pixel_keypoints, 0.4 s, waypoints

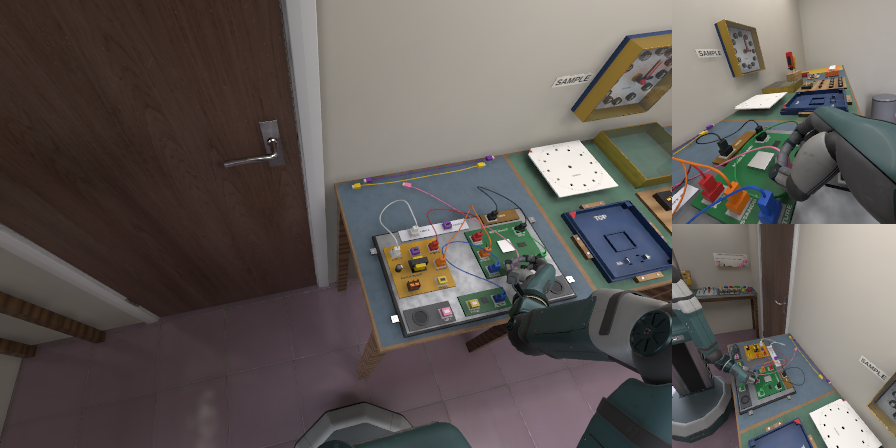R 438 85 783, -14 -38 91, 97 -26 5, 0, tips 21 40 105, 20 49 105, 7 43 66. Base. Head 77 58. Camera 743, 0 -53 -85

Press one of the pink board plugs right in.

R714591497672553497683548498t496489503i497518503m500500505 B500500499 E499500
